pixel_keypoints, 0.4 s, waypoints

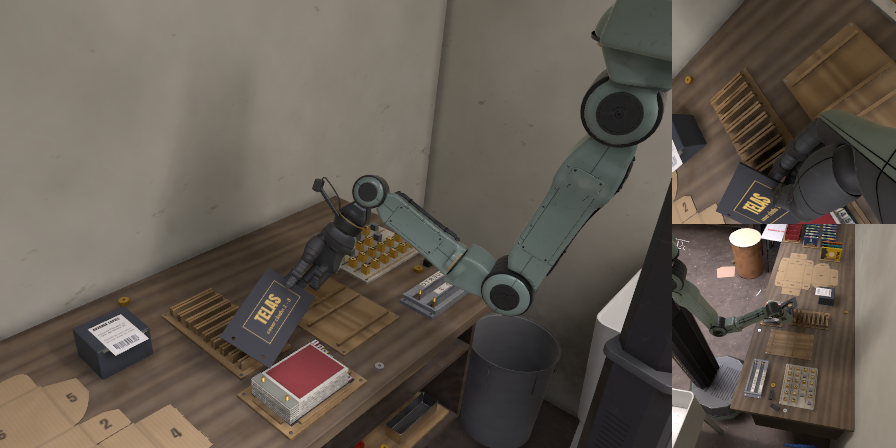R -97 128 1295, -61 67 -42, -13 44 89, 0, tips 19 47 148, 31 63 150, 8 65 149, -14 52 67. Base. Camera 899, 3 -88 -48

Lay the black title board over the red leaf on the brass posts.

R525585500485624494485632491t502518493i497491496m499493496r500500500 B500500500
